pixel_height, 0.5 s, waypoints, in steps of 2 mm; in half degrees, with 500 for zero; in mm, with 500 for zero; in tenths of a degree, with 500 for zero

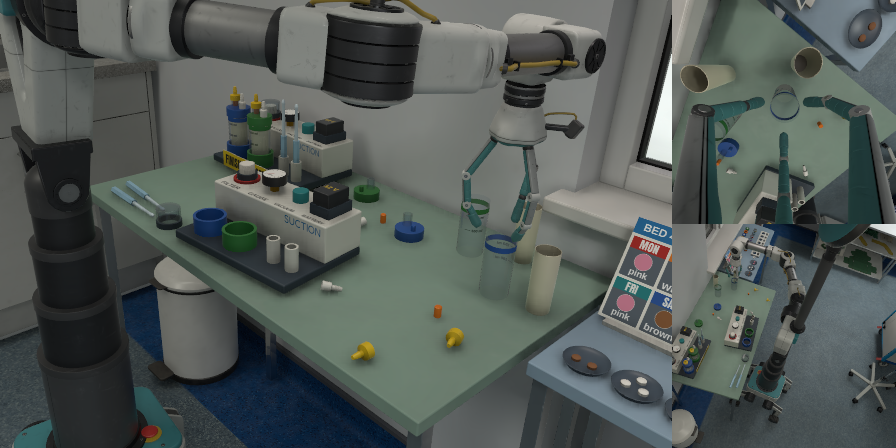R 288 463 973, 0 100 0, -69 0 -73, 67, tips 0 -40 200, 34 20 200, -35 20 200. Base. Camera 1394, 1 44 90, 100 -3 0

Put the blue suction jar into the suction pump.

R500247444500501500501t500500500i500500500m500500500 B500500500
